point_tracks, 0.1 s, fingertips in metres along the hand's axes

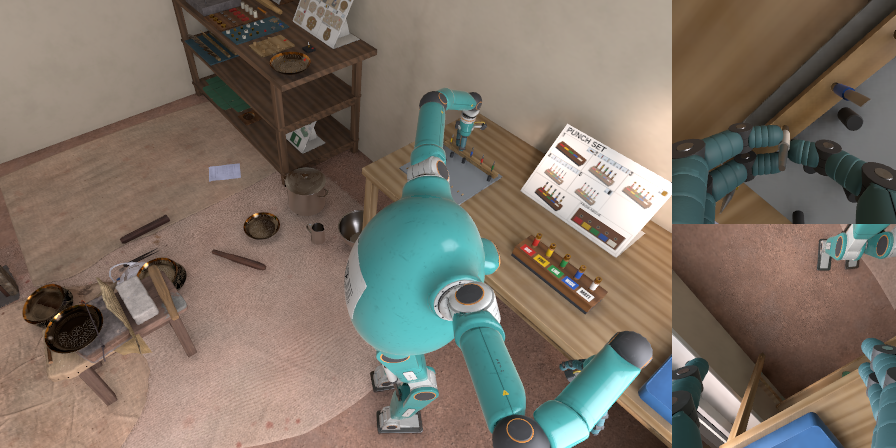R 571 399 1073, 0 66 75, -7 -75 66, 126, tips 0 -75 146, 12 74 147, -12 74 147. L 532 -330 1976, 1 62 78, -14 77 -62, 1, tips 0 10 130, 12 -9 132, -12 -6 130. Base. Camera 1306, 0 -66 -75
0: (603.2, 373.3, 0.983)
1: (594.4, 427.4, 1.025)
2: (567.7, 364.8, 1.121)
3 thumb: (0.000, -0.075, 0.146)
4 index: (0.012, 0.074, 0.147)
5 middle: (-0.012, 0.074, 0.147)
10: (465.2, 123.8, 1.883)
11: (459.3, 147.7, 1.970)
12: (459.2, 144.4, 1.983)
13 thumb: (0.000, 0.010, 0.130)
14 index: (0.012, -0.009, 0.132)
15 middle: (-0.012, -0.006, 0.130)
base: (0.000, 0.000, 0.000)

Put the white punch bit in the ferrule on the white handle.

0: (603.1, 373.2, 0.983)
1: (594.4, 427.4, 1.025)
2: (567.7, 364.8, 1.121)
10: (465.2, 123.9, 1.883)
11: (459.3, 147.7, 1.971)
12: (459.2, 144.6, 1.983)
13 thumb: (0.000, 0.005, 0.125)
14 index: (0.012, -0.004, 0.128)
15 middle: (-0.012, -0.003, 0.127)
